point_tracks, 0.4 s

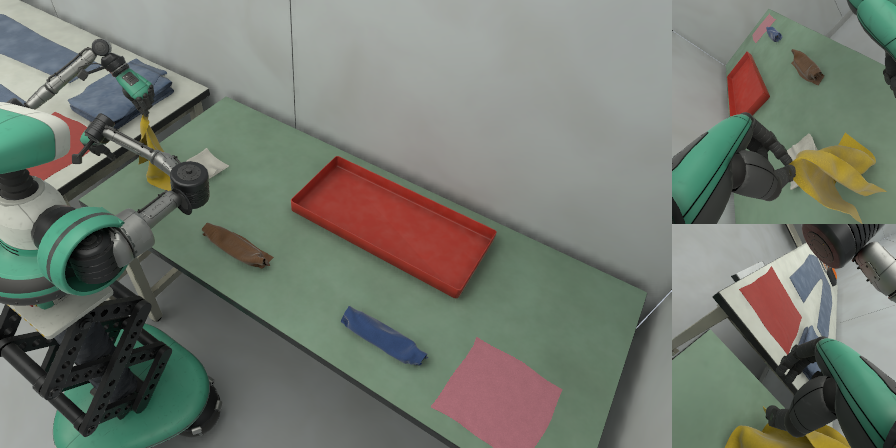R -721 -219 1591, 11 38 92, -86 -42 28, 38, tips 15 21 124, 24 75 125, 6 73 125, -10 40 66, -21 39 60. L -620 -361 1646, 5 58 81, -81 -46 37, 0, tips 16 -41 122, 17 -55 124, 7 -45 63, -10 -43 56, -22 -42 51. Base. Camera 1274, 3 -65 -76
0: (82.9, 132.1, 1.480)
1: (111.3, 156.6, 1.583)
2: (97.6, 149.5, 1.599)
3: (0.015, 0.021, 0.124)
4: (0.024, 0.075, 0.125)
5: (0.006, 0.073, 0.125)
6: (-0.010, 0.040, 0.066)
7: (-0.021, 0.039, 0.060)
10: (129.3, 81.4, 1.548)
11: (141.2, 110.1, 1.650)
12: (145.4, 112.5, 1.642)
13: (0.016, -0.041, 0.122)
14: (0.017, -0.055, 0.124)
15: (0.007, -0.045, 0.063)
16: (-0.010, -0.043, 0.056)
17: (-0.022, -0.042, 0.051)
base: (0.000, 0.000, 0.000)

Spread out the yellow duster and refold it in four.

0: (89.3, 142.0, 1.510)
1: (118.7, 160.3, 1.618)
2: (104.8, 153.9, 1.631)
4: (0.024, 0.072, 0.125)
5: (0.006, 0.072, 0.125)
6: (-0.010, 0.039, 0.066)
10: (129.3, 81.4, 1.548)
11: (141.3, 110.1, 1.650)
12: (145.4, 112.5, 1.642)
13: (0.020, -0.073, 0.105)
14: (0.023, -0.023, 0.105)
16: (-0.010, -0.043, 0.055)
